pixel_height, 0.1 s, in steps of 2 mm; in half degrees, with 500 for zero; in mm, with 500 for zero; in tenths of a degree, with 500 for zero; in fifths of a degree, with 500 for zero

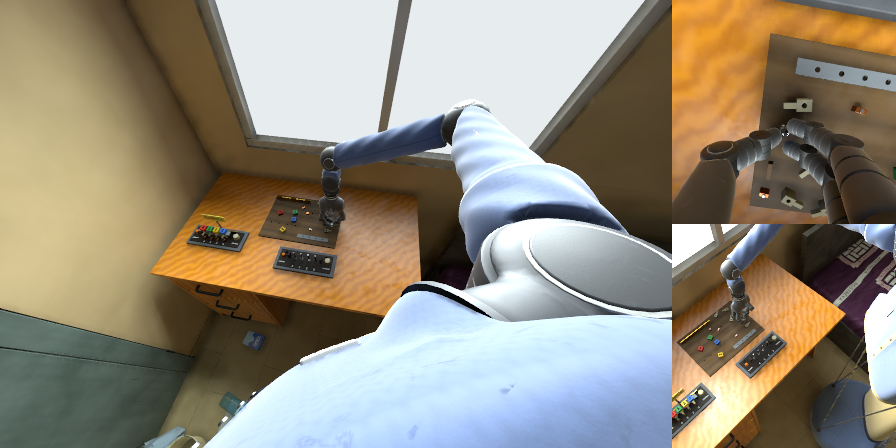R -21 870 667, 0 100 1, -100 0 9, 3, tips 0 -14 177, 15 13 179, -15 9 177. Base. Head -30 53. Camera 1666, 0 80 60, 100 0 0

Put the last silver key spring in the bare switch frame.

R331220406500495500497t500503499i500495498m500500500 B500500500
